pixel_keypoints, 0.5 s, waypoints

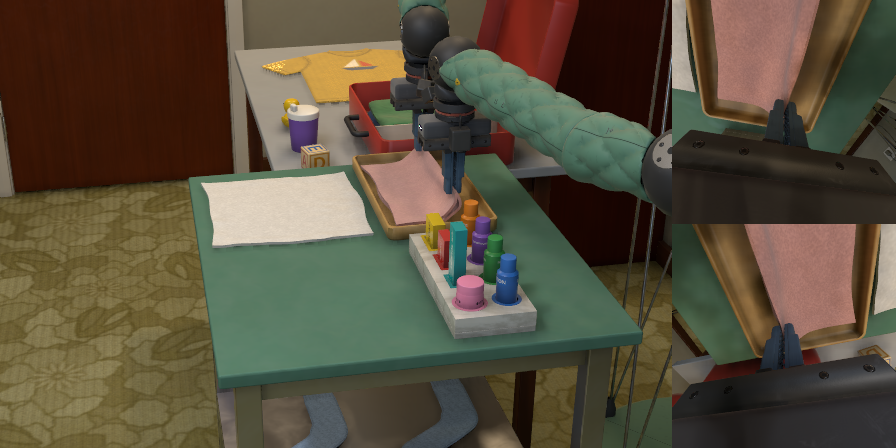R 156 -147 2034, 1 90 43, -99 8 -15, 4. L 193 -64 1854, 2 90 43, 99 -9 15, 4. Camera 805, -1 -90 -43

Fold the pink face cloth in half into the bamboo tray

R602307509605400509595400509 L634365509637464509626466509
